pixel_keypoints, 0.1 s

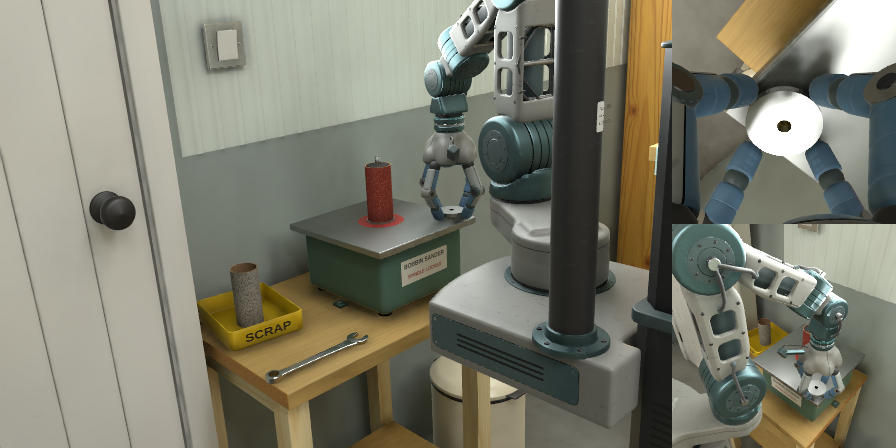R 236 -34 1350, 8 95 30, -64 -19 75, 57, tips 0 -38 157, 37 0 158, 0 38 158, -38 0 157. Camera 566, -8 -95 -30

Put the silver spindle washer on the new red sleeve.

R612388500624478505603470495t500505500i494500500m500494500r505500500
